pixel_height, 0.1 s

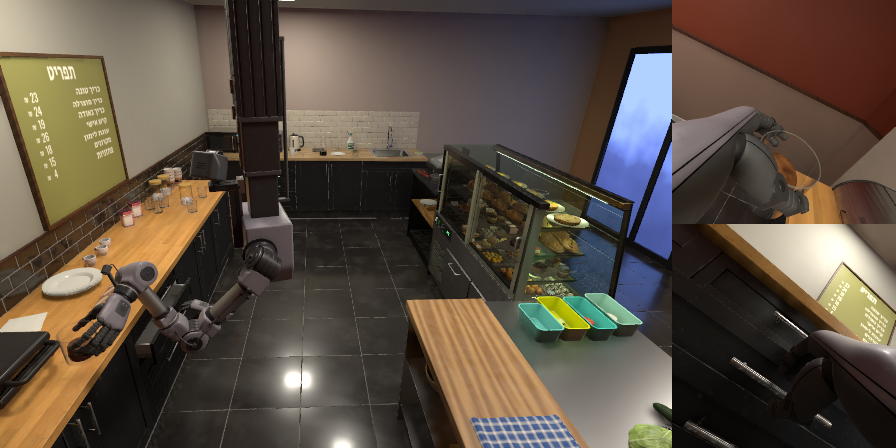R -787 1245 1619, -82 57 -5, -57 -82 -3, 35, tips 15 22 124, 23 71 125, 5 71 125, -13 71 122, -33 72 109. L -665 669 773, -73 50 -46, -53 0 85, 78, tips 15 0 124, 25 -92 125, 5 -93 125, -15 -91 121, -36 -86 109. Base. Camera 1287, 1 39 92, 100 -2 0

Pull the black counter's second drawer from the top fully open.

R182316035500500500500t500501501i500500500m500499500r500500500l500500500 L077337619500500500485t501487501i500506501m500503500r500502500l500500500 B500500500
